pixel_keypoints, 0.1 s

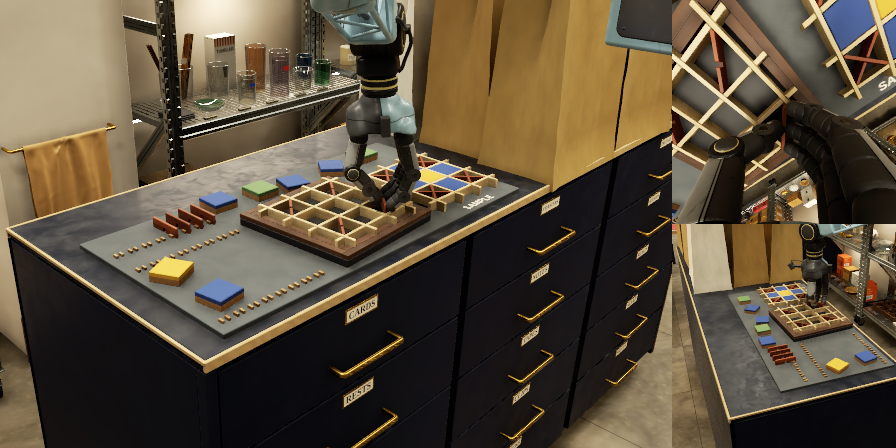R 80 -54 1316, 5 91 42, 99 -9 6, 0, tips 0 -12 175, 30 11 178, 0 10 177, -30 10 178. Base. Camera 574, 2 -91 -42

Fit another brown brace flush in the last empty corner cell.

R543356500540456501551454501t500519491i500489495m500490496r500488495
